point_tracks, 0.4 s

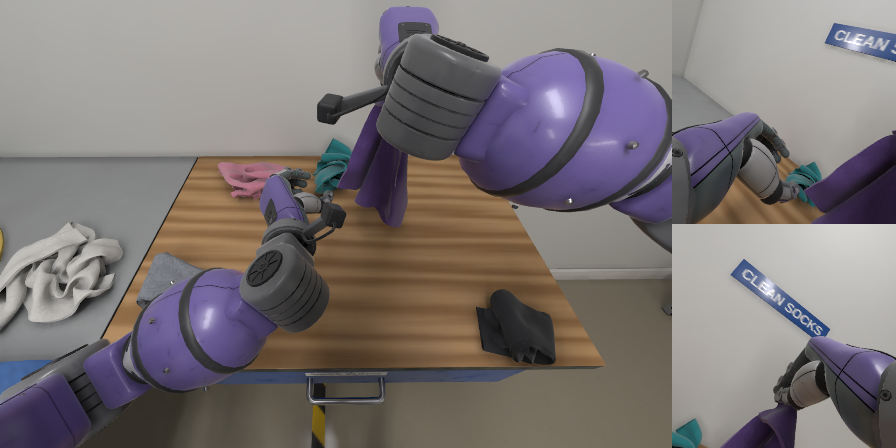R 74 -215 387, 5 -8 100, 6 -99 -9, 0, tips 15 43 125, 21 50 125, 3 53 126, -12 44 120. L -36 -62 453, 47 -29 84, 79 57 -24, 36, tips 15 -21 124, 21 -72 125, 4 -73 125, -13 -73 122. Base. Head 0 50. Camera 1301, 0 -64 -77
0: (402.5, 18.9, 0.268)
1: (385.4, 82.0, 0.388)
2: (386.5, 67.6, 0.386)
3: (0.015, 0.043, 0.125)
4: (0.021, 0.050, 0.125)
5: (0.003, 0.053, 0.126)
6: (-0.012, 0.044, 0.120)
10: (265.5, 202.1, 0.352)
11: (326.8, 195.2, 0.446)
12: (301.4, 177.5, 0.460)
13: (0.015, -0.021, 0.124)
14: (0.021, -0.072, 0.125)
15: (0.004, -0.073, 0.125)
16: (-0.013, -0.073, 0.122)
base: (0.000, 0.000, 0.000)
head: (-0.001, 0.871)

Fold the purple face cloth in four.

0: (402.3, 18.5, 0.267)
1: (385.3, 81.8, 0.388)
2: (386.3, 67.4, 0.386)
3: (0.018, 0.072, 0.110)
4: (0.019, 0.032, 0.117)
5: (0.005, 0.042, 0.120)
10: (265.5, 202.1, 0.352)
11: (326.9, 195.3, 0.446)
12: (301.3, 177.5, 0.460)
14: (0.021, -0.073, 0.125)
16: (-0.013, -0.072, 0.121)
head: (-0.002, 0.868)
